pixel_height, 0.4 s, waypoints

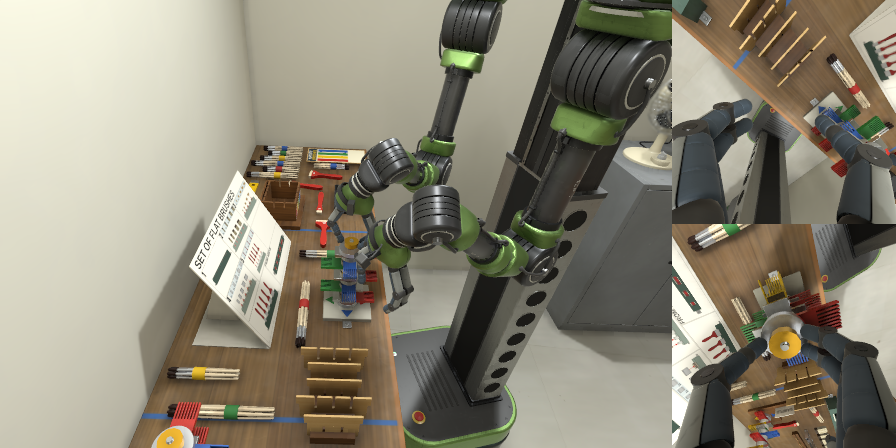R 61 580 740, 0 100 0, 96 0 -26, 36, tips 0 -27 146, 12 26 147, -12 26 147. L 103 550 539, -10 99 -2, -63 -4 77, 69, tips 0 44 145, 12 -43 146, -12 -43 146. Base. Camera 808, 2 59 81, 100 -4 0

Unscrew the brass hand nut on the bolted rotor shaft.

R350239228500500500491t500504499i500494500m500496499 L376290259500501500501t500500500i500500500m500500500 B500500500
